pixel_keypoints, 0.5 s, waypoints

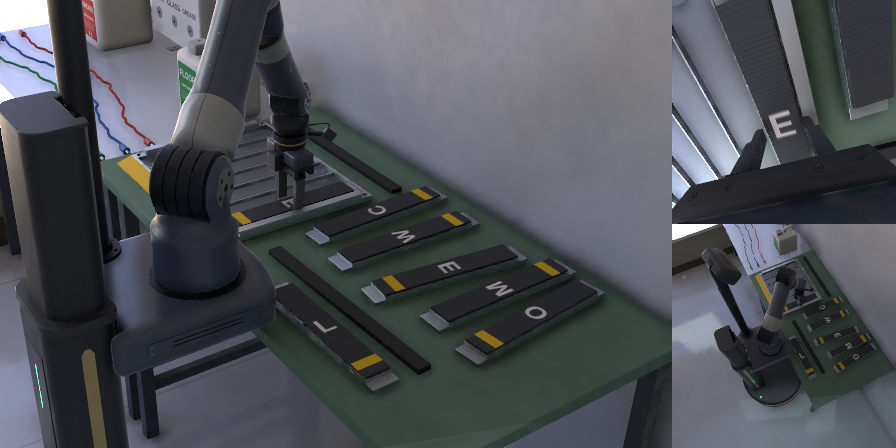R -96 -55 2061, -2 87 50, 56 43 -71, 54. Base. Camera 1026, 2 -86 -50

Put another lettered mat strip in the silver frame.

R470364474460433476481456474 B500500500
